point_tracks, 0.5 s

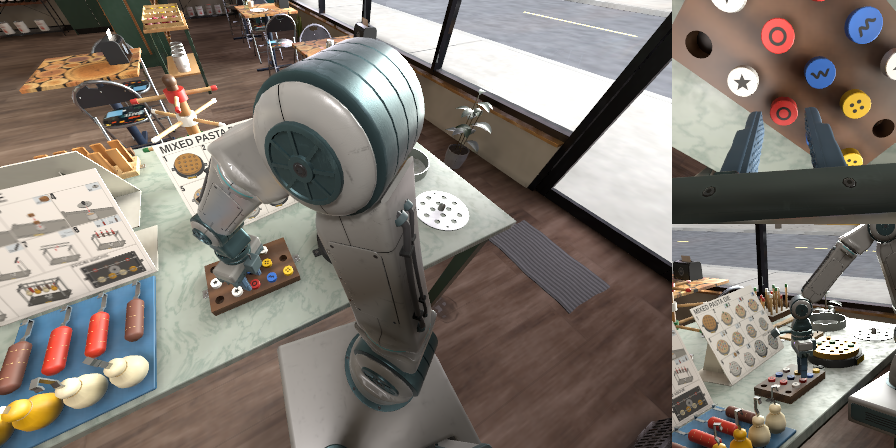R -215 139 614, 0 64 77, 33 -73 60, 34. Camera 627, 0 -64 -77
0: (235.3, 252.1, 0.522)
1: (244.6, 287.2, 0.598)
2: (256.2, 268.7, 0.631)

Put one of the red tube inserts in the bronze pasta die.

0: (239.0, 257.1, 0.537)
1: (247.6, 290.7, 0.613)
2: (258.7, 272.5, 0.646)
